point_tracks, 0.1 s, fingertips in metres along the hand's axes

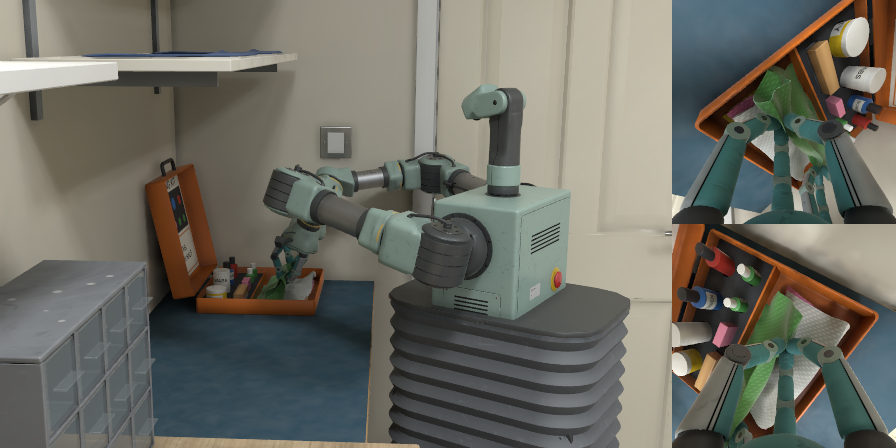R -114 95 2216, -40 82 41, 91 42 3, 2, tips 0 -7 146, 6 7 147, -7 7 146. L -127 128 2065, -40 83 38, -91 -41 -4, 3, tips 0 8 146, 6 -8 147, -7 -8 147. Base. Camera 643, 0 -98 -21
0: (309.4, 221.9, 2.167)
1: (288.1, 257.5, 2.216)
2: (295.7, 261.0, 2.217)
3 thumb: (0.000, -0.007, 0.146)
4 index: (0.006, 0.007, 0.147)
5 middle: (-0.007, 0.007, 0.146)
10: (302.0, 234.5, 2.019)
11: (279.1, 273.0, 2.065)
12: (287.7, 276.9, 2.066)
13 thumb: (0.000, 0.008, 0.146)
14 index: (0.006, -0.008, 0.147)
15 middle: (-0.007, -0.008, 0.147)
base: (0.000, 0.000, 0.000)

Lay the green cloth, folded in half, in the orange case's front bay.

0: (314.8, 225.5, 2.169)
1: (293.8, 261.2, 2.218)
2: (300.7, 264.4, 2.219)
3 thumb: (0.000, 0.003, 0.140)
4 index: (0.005, 0.004, 0.145)
5 middle: (-0.005, 0.003, 0.145)
10: (307.9, 239.1, 2.022)
11: (285.5, 277.8, 2.068)
12: (292.9, 281.1, 2.068)
13 thumb: (0.000, -0.002, 0.140)
14 index: (0.005, -0.003, 0.145)
15 middle: (-0.005, -0.003, 0.145)
